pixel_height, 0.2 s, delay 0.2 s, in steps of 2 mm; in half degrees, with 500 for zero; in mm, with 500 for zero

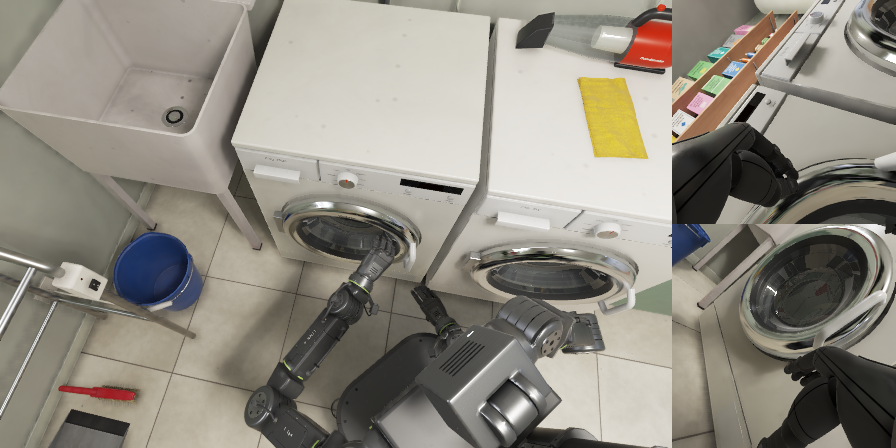R 240 1298 305, -10 89 45, -50 -43 75, 81, tips 13 -10 103, 18 89 104, 3 90 105, -10 89 102, -23 86 87. L 106 997 394, 25 46 85, -60 77 -24, 0, tips 12 -35 104, 18 -43 105, 3 -40 104, -10 -42 102, -23 -44 92. Camera 1579, -3 91 42, 100 3 0

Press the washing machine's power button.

R421304140500500500500t500500500i500500500m500500500r500500500l500502500 L385226335511483501501t501496499i500503499m501500500r500500500l500500500
